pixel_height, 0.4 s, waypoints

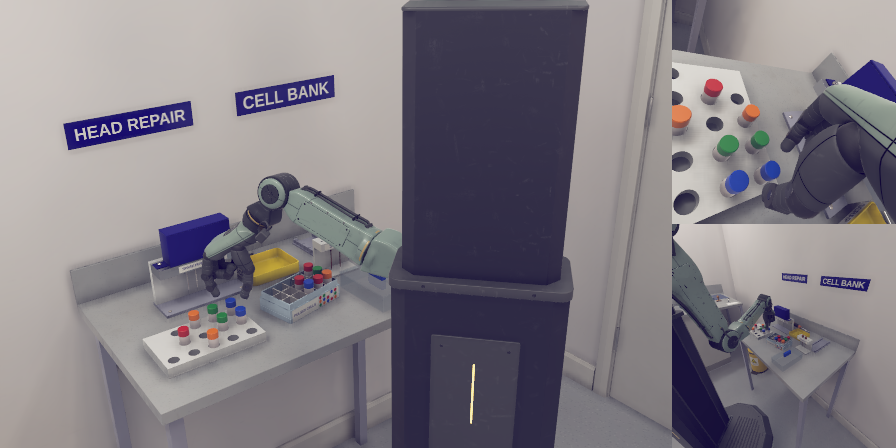R -259 741 1359, 0 100 0, -98 0 19, 28, tips 19 24 148, 19 89 150, 8 52 89, -13 48 80. Base. Camera 821, -1 40 92, 100 4 0

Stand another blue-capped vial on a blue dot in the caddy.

R229297062500500500481t500514500i501485500m500500500r500500499 B500500500
